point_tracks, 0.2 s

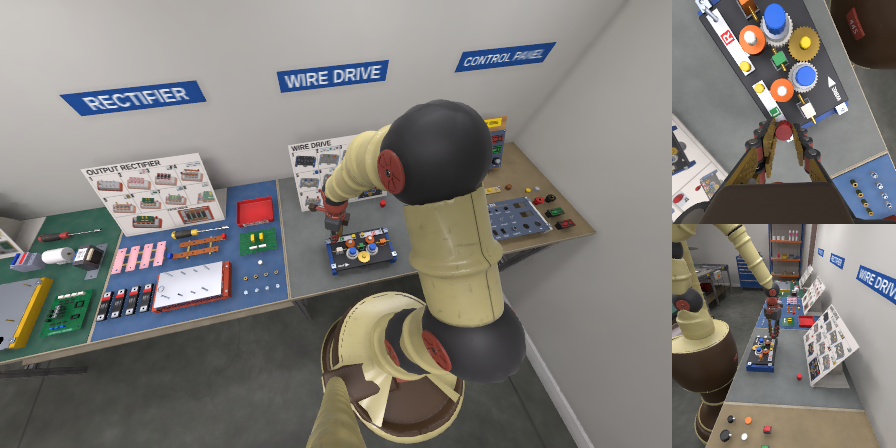R -3 49 881, -1 51 86, -28 83 -49, 25. Base. Camera 1730, 0 -51 -86
0: (334.5, 219.5, 0.778)
1: (335.9, 230.5, 0.893)
2: (332.7, 240.4, 0.870)
base: (0.000, 0.000, 0.000)

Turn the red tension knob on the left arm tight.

0: (334.4, 219.3, 0.778)
1: (336.2, 231.6, 0.890)
2: (332.4, 239.2, 0.873)
